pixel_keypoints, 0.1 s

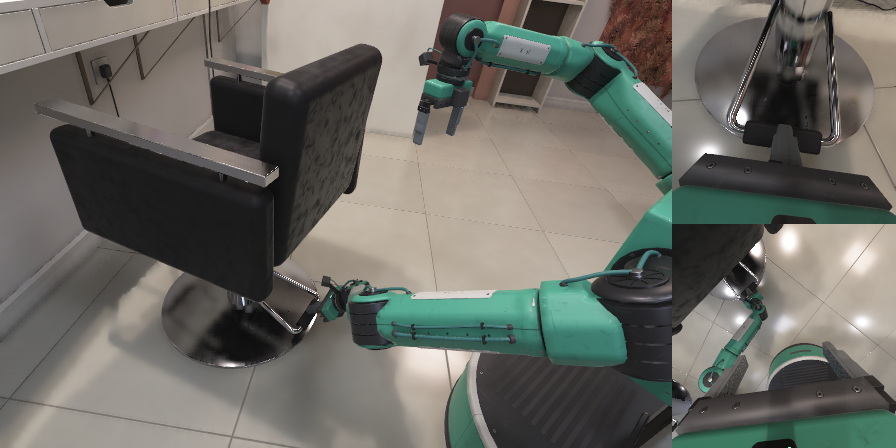R 230 -209 865, -10 80 59, 78 -30 55, 110. L -82 277 1207, -75 32 58, 39 -50 77, 0. Camera 1037, 10 -80 -59

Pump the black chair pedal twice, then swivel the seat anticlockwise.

R611285502578372502613358502 L501622511476631512474638513
